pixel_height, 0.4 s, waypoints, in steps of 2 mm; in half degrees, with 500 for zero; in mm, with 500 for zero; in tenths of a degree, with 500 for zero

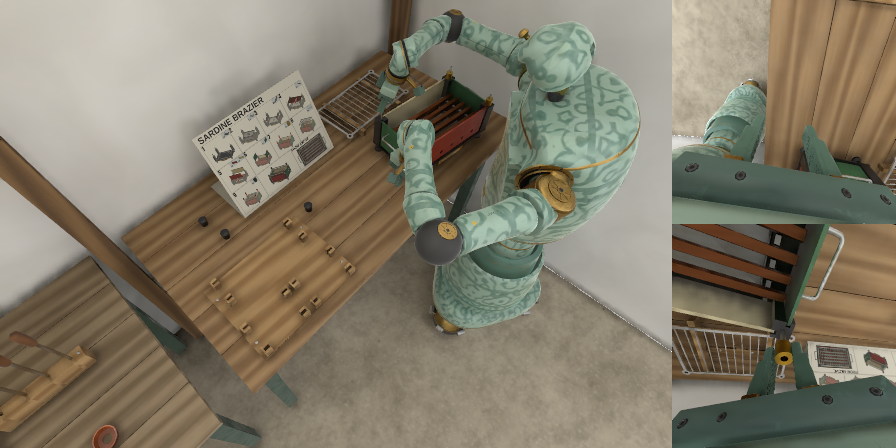R 118 911 1002, -24 97 9, -37 -1 -93, 21. L 164 917 671, 0 100 0, -62 0 79, 51. Base. Camera 1912, -3 85 52, 100 4 0

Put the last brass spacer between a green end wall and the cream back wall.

R381109492500500500479 L405188498 B500500500
